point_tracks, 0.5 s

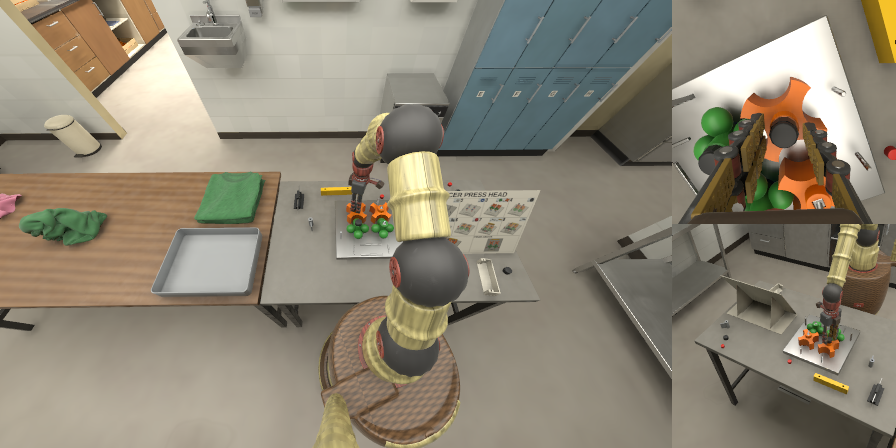R 99 -89 1031, 0 55 83, 34 -78 52, 41. Base. Camera 1739, 0 -55 -84
0: (358.9, 185.8, 0.931)
1: (354.5, 208.7, 1.015)
2: (358.3, 198.9, 1.047)
base: (0.000, 0.000, 0.000)

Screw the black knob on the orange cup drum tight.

0: (358.8, 185.9, 0.932)
1: (359.8, 206.3, 1.024)
2: (353.1, 201.5, 1.039)
